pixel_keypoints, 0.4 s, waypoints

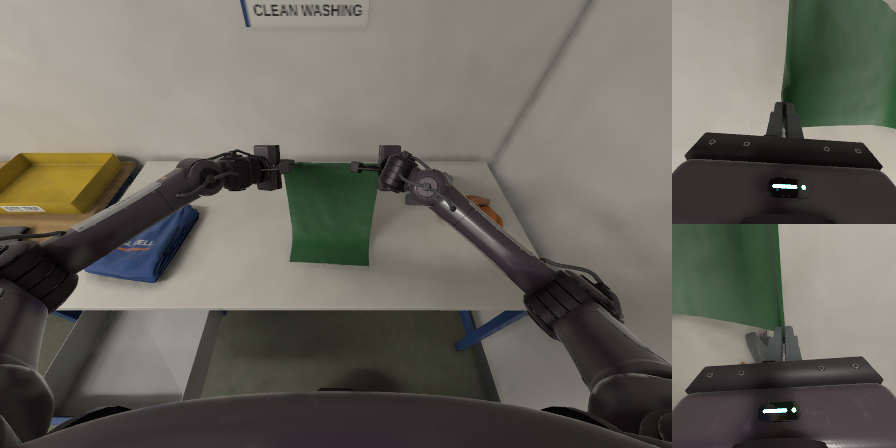R 134 -172 739, 0 -31 95, 0 -95 -31, 3. L -134 -172 739, 42 -29 86, 0 95 32, 4. Base. Head 0 52. Camera 1640, 0 -61 -79

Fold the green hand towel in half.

R553417500545418502545402498 L426416500453414498453406502 B500500500 E499500
